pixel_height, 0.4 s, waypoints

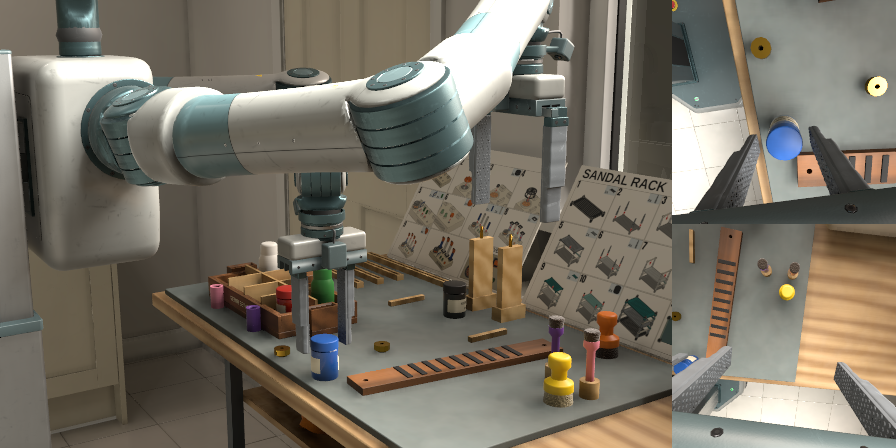R 227 229 1149, 0 100 0, 48 0 -88, 128. L -25 469 1306, 0 100 0, 86 0 51, 62. Base. Camera 541, 0 22 98, 100 1 0

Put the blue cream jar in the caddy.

R513202311 L323339072500499500475 B500500500
